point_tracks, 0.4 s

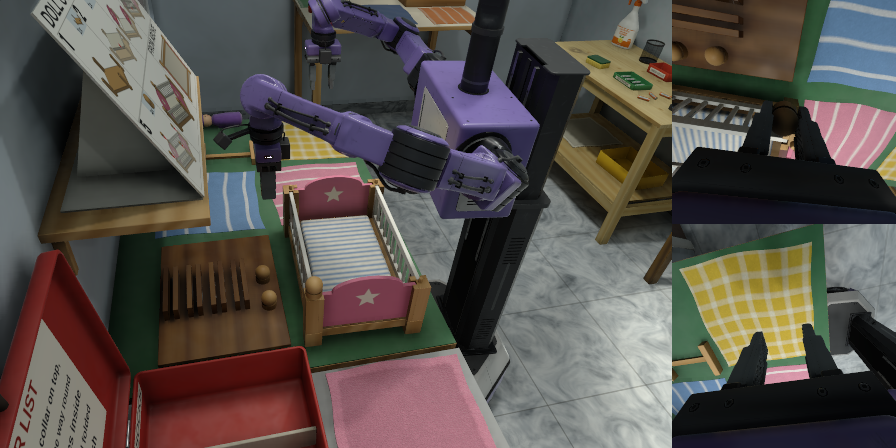R -42 -408 1490, -5 77 63, 98 -9 19, 43. L -145 -76 1092, -5 77 63, -20 -63 75, 29. Base. Camera 793, 5 -77 -63
0: (322.1, 41.9, 1.413)
1: (309.9, 83.4, 1.484)
2: (331.3, 82.5, 1.496)
10: (265.3, 137.9, 1.016)
11: (266.0, 180.9, 1.110)
12: (268.2, 194.0, 1.074)
base: (0.000, 0.000, 0.000)

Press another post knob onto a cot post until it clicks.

0: (322.1, 41.9, 1.413)
1: (309.8, 83.4, 1.484)
2: (331.2, 82.6, 1.496)
10: (278.7, 126.8, 1.020)
11: (278.6, 171.8, 1.111)
12: (280.7, 182.0, 1.082)
